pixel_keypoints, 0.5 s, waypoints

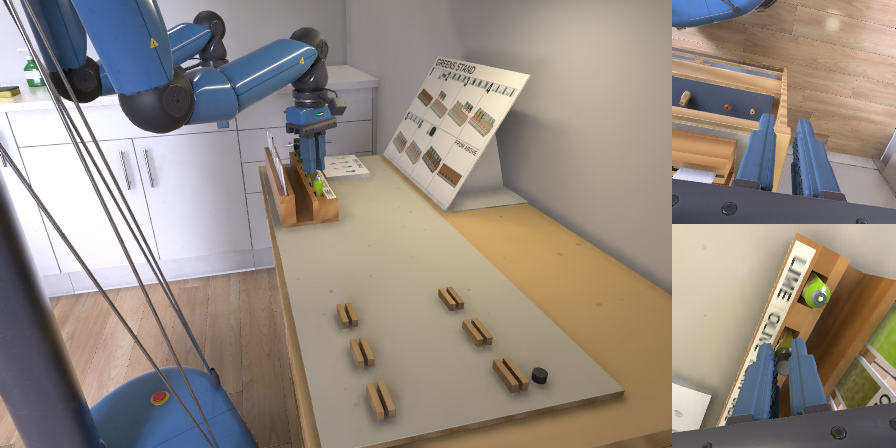R -45 -121 925, 3 90 43, -68 34 -66, 15. L -291 -262 1159, 4 91 42, -22 -40 89, 19. Base. Camera 387, -3 -90 -43

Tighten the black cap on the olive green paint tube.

R473323500481412484472411516 L380275500 B500500500
